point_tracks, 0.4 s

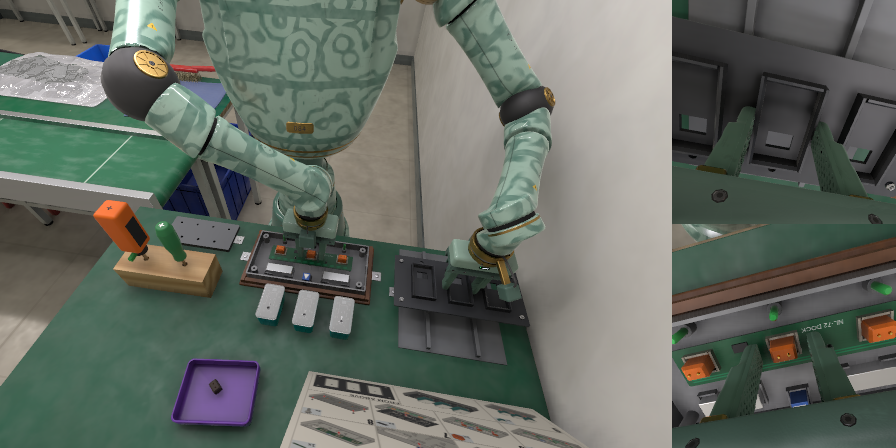R -59 68 724, -6 65 76, 99 15 -6, 40. L 260 127 637, -6 63 77, -99 -15 5, 48. Base. Camera 636, 5 -64 -76
0: (309.9, 218.2, 0.633)
1: (298.0, 249.6, 0.726)
2: (322.6, 253.6, 0.723)
10: (484.6, 251.7, 0.544)
11: (443.2, 281.3, 0.638)
12: (476.1, 286.7, 0.635)
base: (0.000, 0.000, 0.000)

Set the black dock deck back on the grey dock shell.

0: (309.6, 216.1, 0.629)
1: (297.6, 248.0, 0.721)
2: (322.4, 252.0, 0.718)
10: (484.7, 251.3, 0.544)
11: (445.7, 281.5, 0.638)
12: (473.7, 286.0, 0.635)
